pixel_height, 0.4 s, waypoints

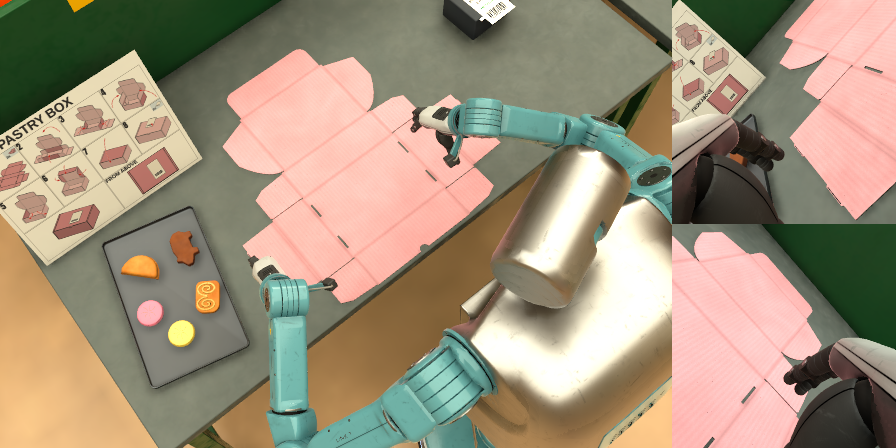R 121 1399 802, 5 100 0, -68 4 74, 96, tips 15 -12 123, 21 106 124, 4 106 125. L -209 1418 489, -1 100 -5, 55 -4 -83, 96, tips 15 12 123, 21 -106 124, 4 -106 125. Base. Camera 1527, -6 91 40, 100 6 0

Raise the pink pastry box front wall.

R442113079499485491500t500500500 L270247074491516502500 B500500500
